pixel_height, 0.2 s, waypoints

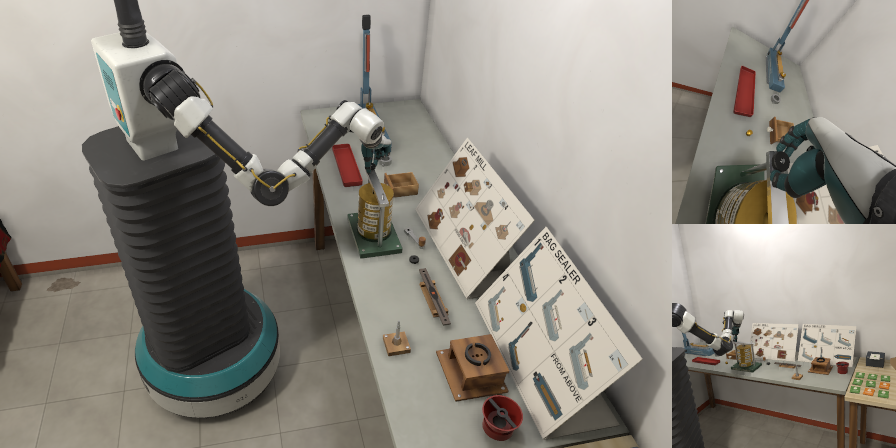R 104 993 1455, 1 100 -2, 32 2 95, 27, tips 15 25 124, 23 68 125, 6 67 125, -9 40 66, -21 39 60. Base. Camera 1215, 0 65 76, 100 0 0

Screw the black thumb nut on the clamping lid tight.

R370164223501476501492t500503500i500495500m500495500r500500499l500500500 B500500500
